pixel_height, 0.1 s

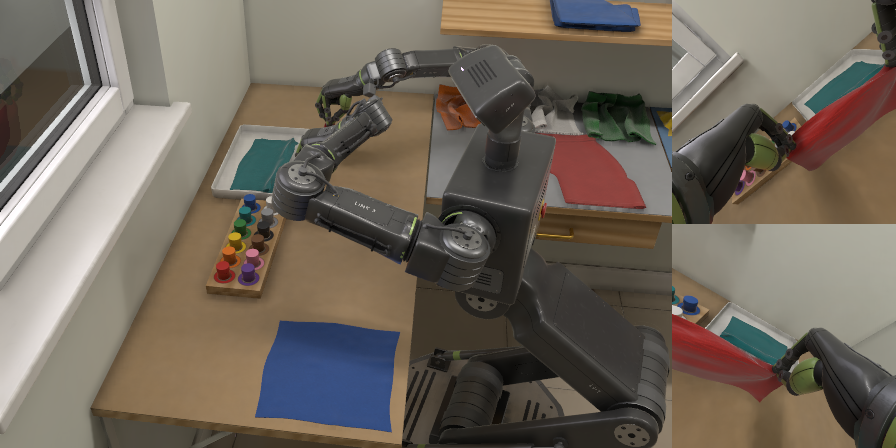R -26 982 1669, -24 97 4, -92 -24 30, 0, tips 13 42 122, 24 45 124, 7 55 123, -10 43 56, -22 42 51. L -60 985 1464, -20 97 10, 93 22 -31, 0, tips 14 -45 121, 24 -43 123, 5 -55 123, -10 -43 56, -22 -42 51. Base. Camera 1141, -1 62 78, 100 1 0

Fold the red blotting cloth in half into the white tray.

R329119159t505521490i494488494m499492496r500500500l500500500 L313166156t504484492i495508496m500507497r500500500l500500500 B500500500
